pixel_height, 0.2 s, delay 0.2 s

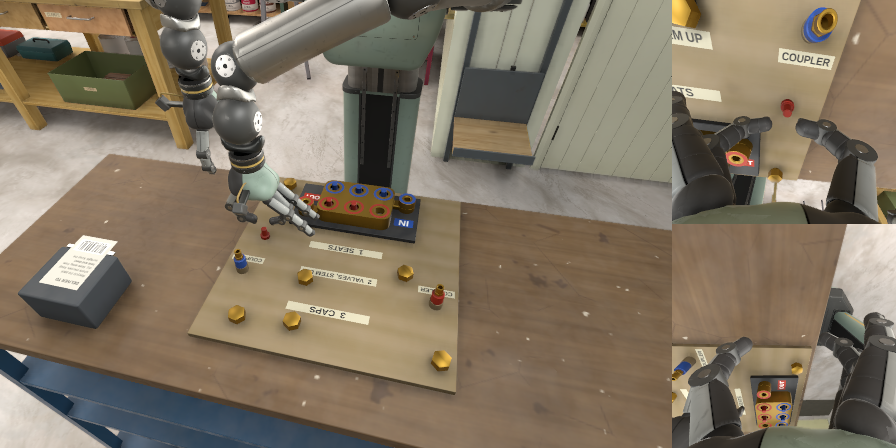R -268 496 712, 1 100 5, 10 -5 99, 78, tips 0 -47 144, 23 90 138, 0 49 145, -23 87 141. L -157 562 562, 3 100 0, -98 3 18, 24, tips 0 22 129, 23 -102 129, 0 -20 131, -23 -101 131. Base. Camera 618, -1 71 70, 100 2 0

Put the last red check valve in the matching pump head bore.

R217152122500500500548t500472501i500485508m500525501r500488505 L263222056500500500501t500500500i500500500m500499499r500498498 B500500500
